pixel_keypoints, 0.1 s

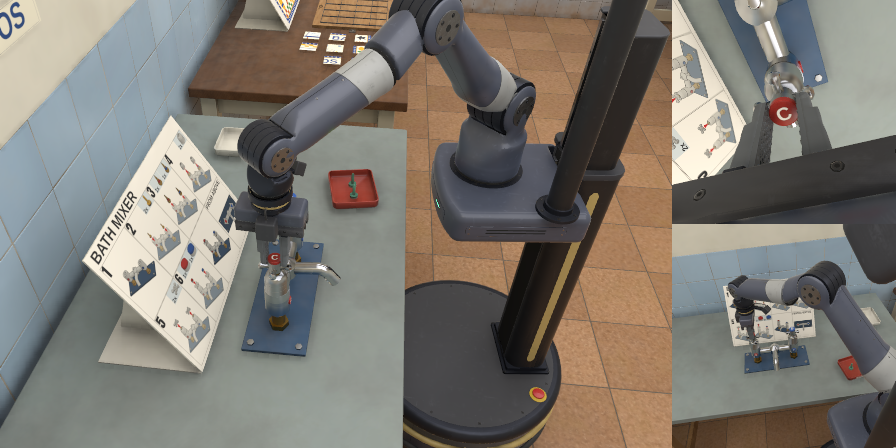R -105 57 1026, -2 75 66, 99 12 -11, 24. Base. Camera 1732, 2 -75 -66

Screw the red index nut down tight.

R435466500433546499444548501 B500500500
